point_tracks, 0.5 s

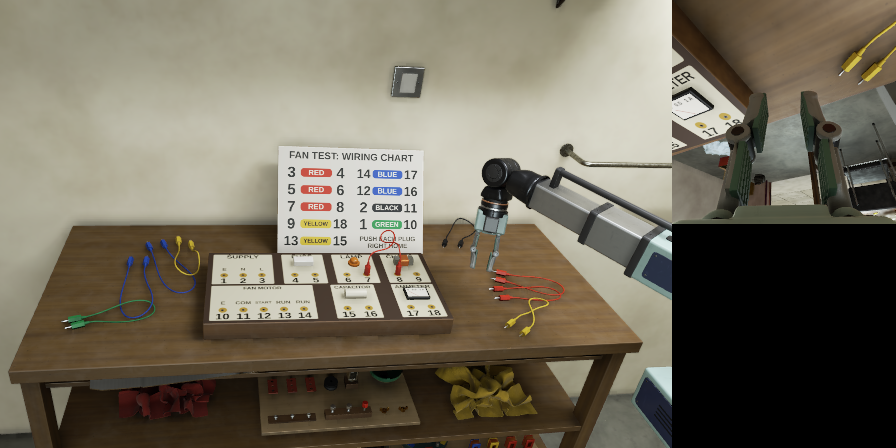R 359 96 1437, -14 96 26, 96 19 -20, 28. Base. Camera 884, 9 -87 -49
0: (490.9, 215.4, 1.406)
1: (470.9, 260.1, 1.442)
2: (490.6, 264.2, 1.432)
base: (0.000, 0.000, 0.000)

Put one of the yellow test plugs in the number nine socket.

0: (540.2, 232.1, 1.498)
1: (511.2, 268.5, 1.483)
2: (529.5, 276.0, 1.460)
